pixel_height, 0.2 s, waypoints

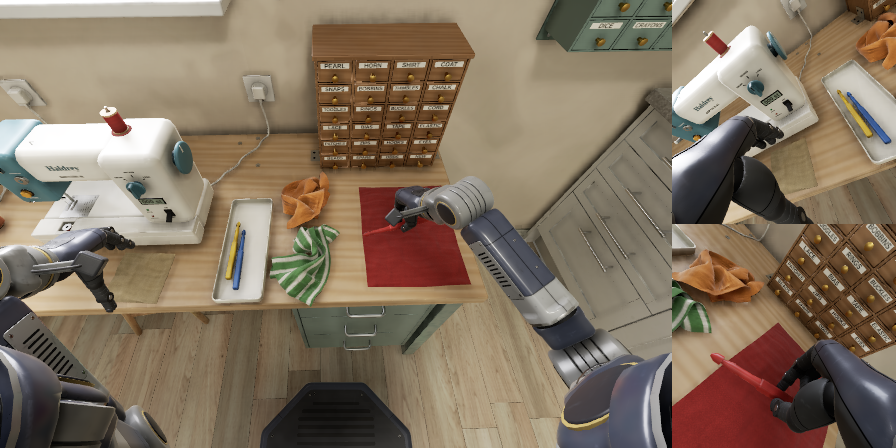R 157 577 404, 0 100 0, -27 0 96, 2, tips 15 35 124, 16 59 125, 7 45 62, -10 43 56, -22 42 51. L -379 472 226, 0 100 0, 17 0 -98, 96, tips 15 12 123, 21 -106 124, 4 -106 125, -13 -107 122, -28 -104 102. Base. Head 0 55. Camera 902, 0 82 57, 100 0 0

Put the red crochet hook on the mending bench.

R409224314500514500498t501513495i502487495m500500500r500500500l500500500 L117272430 B500500500
